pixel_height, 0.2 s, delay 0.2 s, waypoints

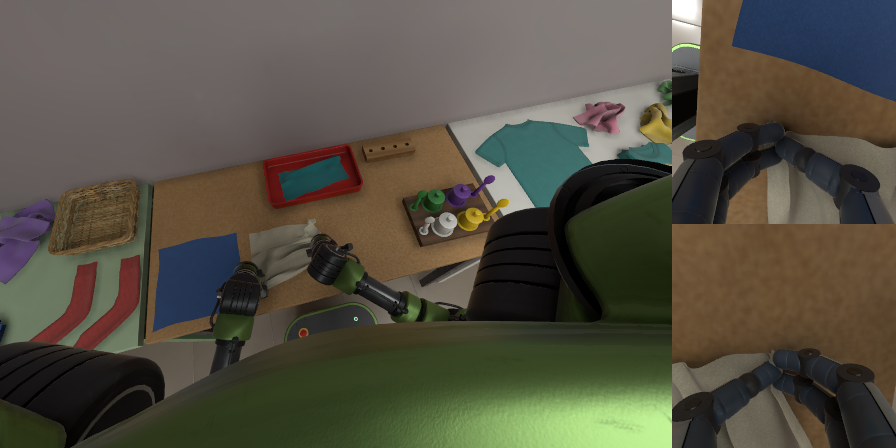R -37 782 226, -1 100 0, 23 0 -97, 0, tips 0 -12 141, 12 0 140, -12 -4 143. L -236 781 148, -1 100 1, -39 -1 92, 0, tips 0 2 140, 12 -9 143, -12 -7 144. Base. Camera 795, 0 91 42, 100 0 0

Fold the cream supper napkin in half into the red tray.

R323261015498500499501t500520491i500492497m500482490 L259284017501500500500t500481488i500514493m500519491 B500500500
